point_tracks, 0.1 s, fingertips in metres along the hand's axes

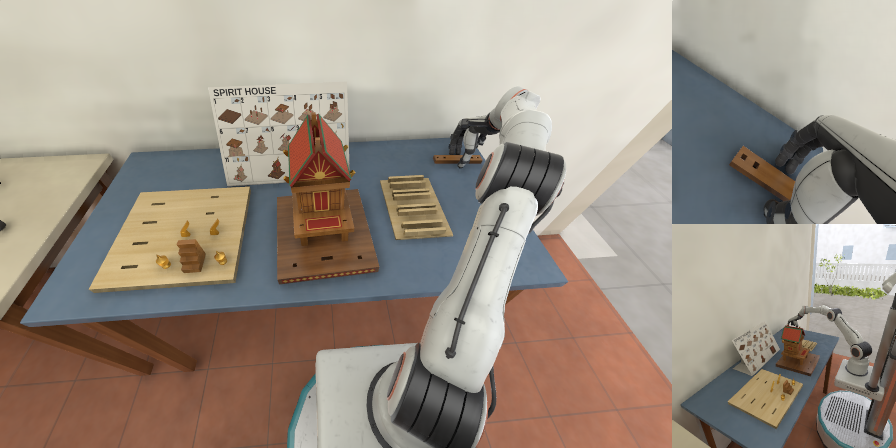R 451 -248 991, -1 63 78, 0 -78 63, 53, tips 21 29 177, 34 104 178, 9 103 178, -14 57 94, -30 56 85. Base. Head -4 51. Camera 615, 0 -63 -78
0: (470.6, 125.9, 0.898)
1: (460.5, 161.9, 0.968)
2: (454.9, 149.6, 1.014)
3 thumb: (0.021, 0.029, 0.177)
4 index: (0.034, 0.104, 0.178)
5 middle: (0.009, 0.103, 0.178)
6 ring: (-0.014, 0.057, 0.094)
7 little: (-0.030, 0.056, 0.085)
base: (0.000, 0.000, 0.000)
head: (-0.069, 0.889)

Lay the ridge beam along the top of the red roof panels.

0: (470.2, 127.0, 0.901)
1: (460.2, 162.6, 0.972)
2: (454.7, 150.7, 1.017)
3 thumb: (0.021, 0.031, 0.177)
4 index: (0.034, 0.101, 0.178)
5 middle: (0.009, 0.102, 0.178)
